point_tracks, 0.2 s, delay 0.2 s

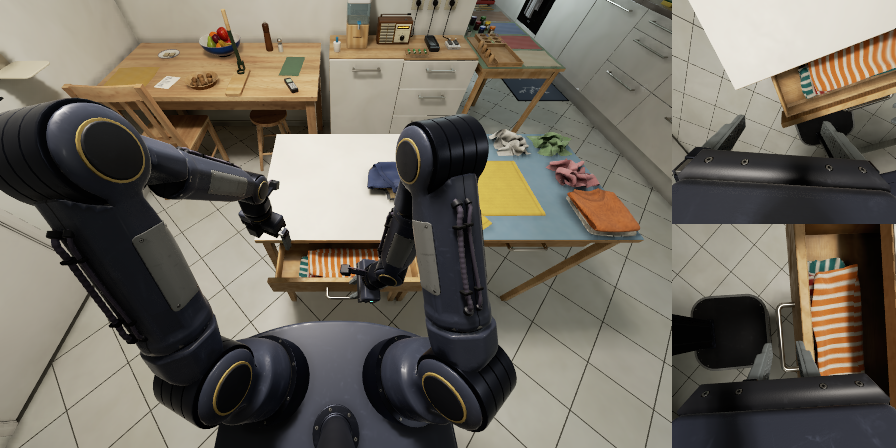R 55 201 757, -34 45 82, 0 -88 48, 33. L -195 42 730, 0 56 83, 91 35 -23, 110. Base. Head 0 56. Camera 1571, 0 -56 -83
0: (370.9, 277.8, 0.658)
1: (353.1, 296.9, 0.744)
2: (352.5, 279.6, 0.770)
10: (259.1, 213.5, 0.630)
11: (288.2, 245.3, 0.715)
12: (251.5, 229.5, 0.745)
base: (0.000, 0.000, 0.000)
head: (-0.001, 0.979)

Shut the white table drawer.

0: (369.4, 282.2, 0.685)
1: (352.4, 300.2, 0.771)
2: (351.9, 283.3, 0.796)
